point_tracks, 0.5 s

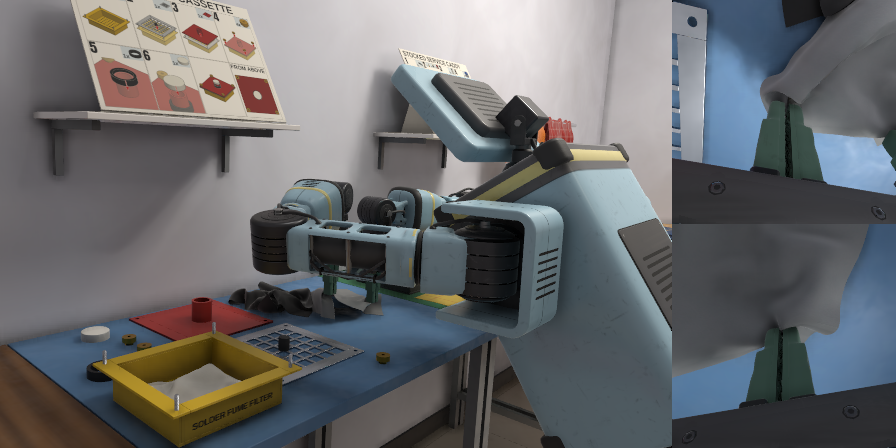R 87 176 1333, -4 99 15, 69 -9 72, 1. L -13 146 1248, -4 99 15, 67 -8 74, 2. Base. Camera 410, 4 -99 -15
0: (373.8, 247.1, 1.314)
1: (368.4, 296.8, 1.325)
2: (374.1, 295.2, 1.340)
10: (331.2, 235.4, 1.230)
11: (332.4, 287.0, 1.256)
12: (325.8, 288.6, 1.240)
base: (0.000, 0.000, 0.000)

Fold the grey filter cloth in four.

0: (377.6, 243.4, 1.308)
1: (373.1, 293.3, 1.319)
2: (377.6, 291.6, 1.335)
10: (336.1, 236.3, 1.221)
11: (336.9, 288.4, 1.246)
12: (330.9, 289.9, 1.231)
